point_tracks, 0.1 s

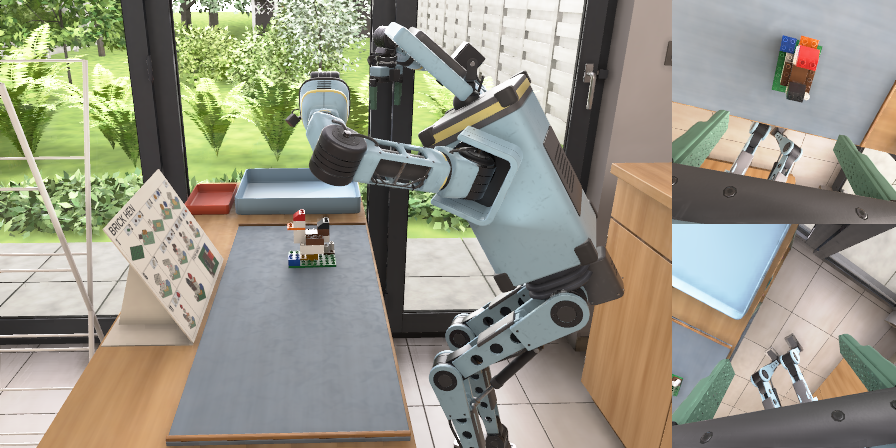R 164 -399 1941, 0 93 36, 70 -26 66, 110. L -24 -139 1491, 1 93 38, -7 -38 92, 110. Base. Camera 1446, 0 -93 -36
0: (385.7, 65.1, 1.897)
1: (371.6, 105.0, 1.898)
2: (397.1, 100.1, 1.984)
10: (324.7, 121.6, 1.445)
11: (324.1, 161.2, 1.551)
12: (326.8, 176.2, 1.431)
base: (0.000, 0.000, 0.000)

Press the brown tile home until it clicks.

done
